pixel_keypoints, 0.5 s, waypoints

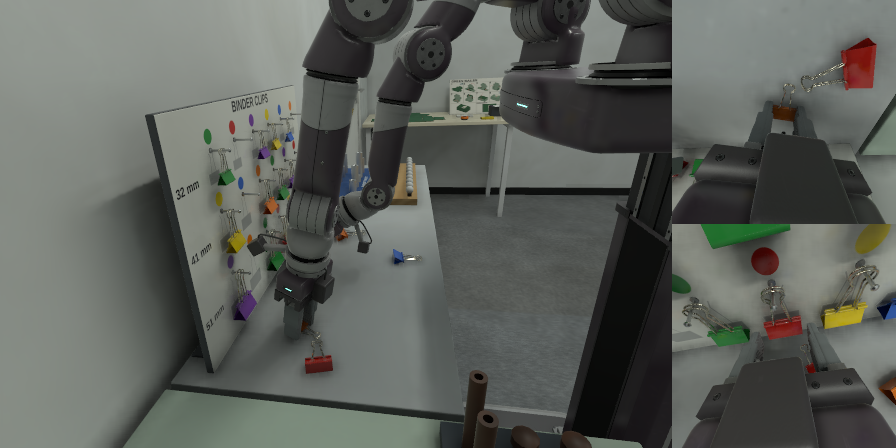R -90 40 869, -80 47 37, 18 -39 90, 63. L -63 172 650, -14 86 48, -49 37 -79, 32. Base. Camera 425, -5 -92 -39

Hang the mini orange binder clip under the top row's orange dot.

R527468503484522520494499515 L478487516463585517471579477 B500500500
